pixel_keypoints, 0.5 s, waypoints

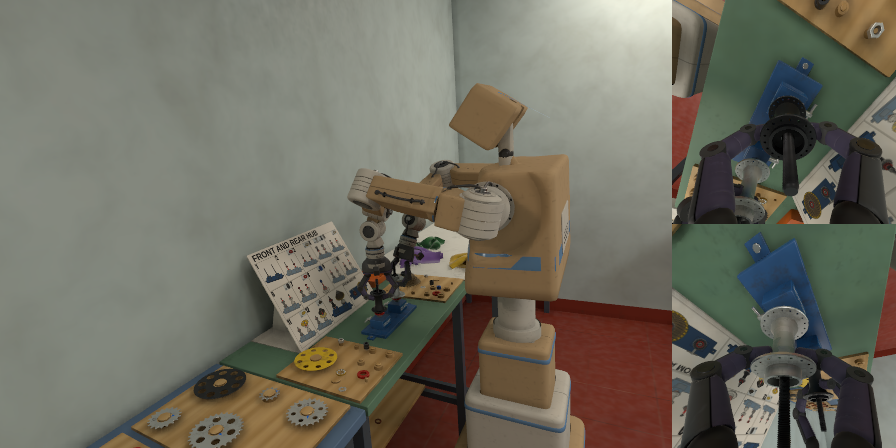R 203 215 1434, -29 96 -1, 46 13 -88, 20, tips 0 -19 130, 0 18 130. L 141 245 1332, 11 97 20, -99 10 7, 20, tips 0 22 130, 0 -14 131. Base. Camera 1426, -11 -97 -20

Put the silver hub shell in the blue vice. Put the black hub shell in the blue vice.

R567541500552587506562594493t500489501i500511500 L539559500532613501553611499t500509500i500484500
